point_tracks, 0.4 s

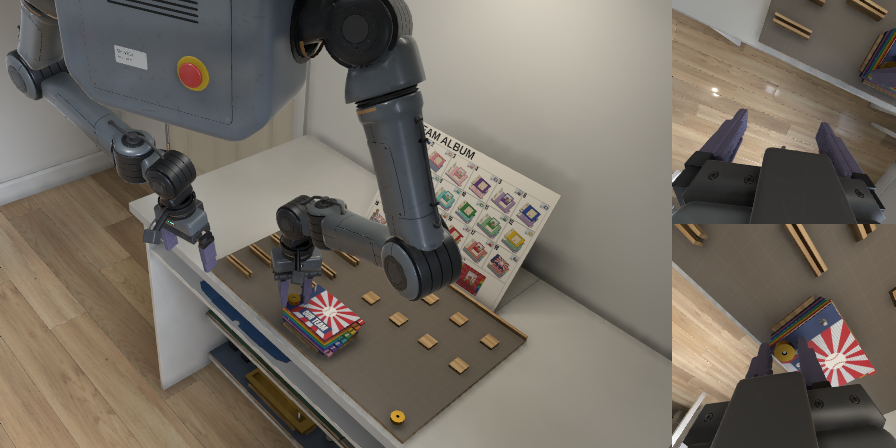R -87 153 1418, -8 79 60, 97 -8 24, 36. L -292 58 1358, 1 70 71, 83 40 -40, 94. Base. Camera 1053, 8 -79 -60
0: (295.9, 252.0, 1.346)
1: (279.9, 297.7, 1.412)
2: (306.3, 294.8, 1.425)
10: (178.7, 209.1, 1.273)
11: (210.6, 264.1, 1.336)
12: (168.4, 240.4, 1.381)
base: (0.000, 0.000, 0.000)

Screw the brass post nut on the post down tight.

0: (295.8, 251.8, 1.347)
1: (287.1, 304.4, 1.398)
2: (299.1, 288.2, 1.440)
10: (178.8, 209.1, 1.273)
11: (210.7, 264.1, 1.336)
12: (168.5, 240.5, 1.381)
